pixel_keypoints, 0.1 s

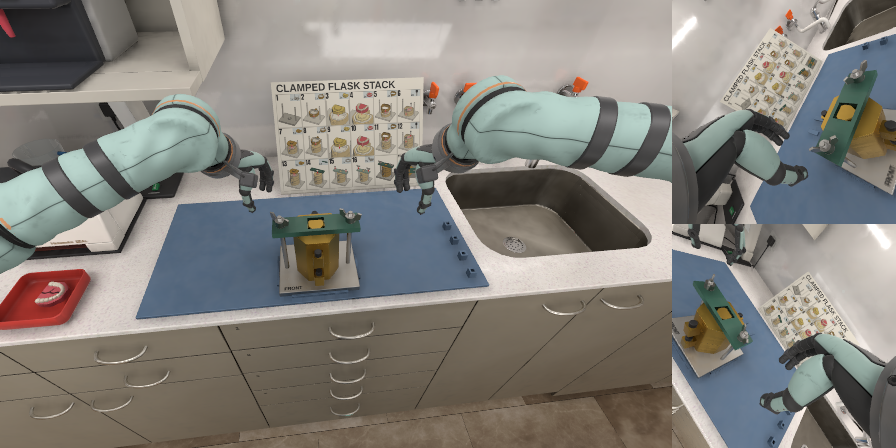R 127 -46 529, -1 72 69, -36 -65 67, 47, tips 13 9 104, 18 69 105, 3 69 105. L -140 -50 571, 0 70 72, -31 68 -66, 45, tips 14 -12 105, 18 -69 105, 4 -70 105. Camera 580, 1 -72 -70

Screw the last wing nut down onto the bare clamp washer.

R588359499584476499563441499t500500500i500500500 L380373421389489422407449438t499502500i500501500m500500500
